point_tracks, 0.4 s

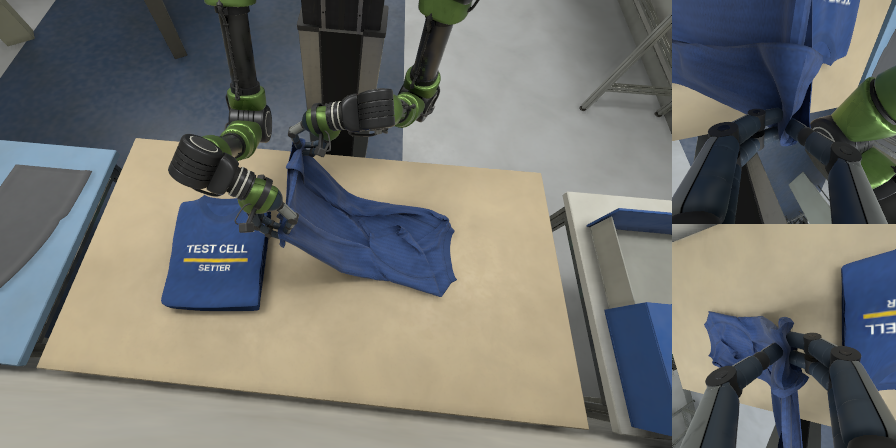R -122 13 710, 27 57 77, -96 6 29, 2, tips 0 -9 143, 12 10 145, -12 11 145. L -86 -199 802, -49 25 84, -86 -28 -42, 1, tips 0 9 143, 12 -9 145, -12 -10 145. Base. Camera 942, 1 -39 -92
0: (256.9, 194.6, 0.617)
1: (285.9, 228.4, 0.707)
2: (277.0, 228.9, 0.713)
3: (0.000, -0.009, 0.143)
4: (0.012, 0.010, 0.145)
5: (-0.012, 0.011, 0.145)
10: (322.5, 121.2, 0.701)
11: (297.7, 143.9, 0.797)
12: (305.1, 147.0, 0.806)
13: (0.000, 0.009, 0.143)
14: (0.012, -0.009, 0.145)
15: (-0.012, -0.010, 0.145)
base: (0.000, 0.000, 0.000)

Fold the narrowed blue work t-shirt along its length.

0: (255.7, 193.2, 0.612)
1: (284.9, 227.8, 0.701)
2: (276.9, 228.3, 0.707)
3: (0.000, 0.004, 0.137)
4: (0.012, 0.000, 0.141)
5: (-0.012, -0.001, 0.140)
10: (323.1, 119.5, 0.695)
11: (297.7, 142.2, 0.791)
12: (304.8, 145.3, 0.800)
13: (0.000, -0.004, 0.137)
14: (0.012, 0.001, 0.141)
15: (-0.012, 0.001, 0.141)
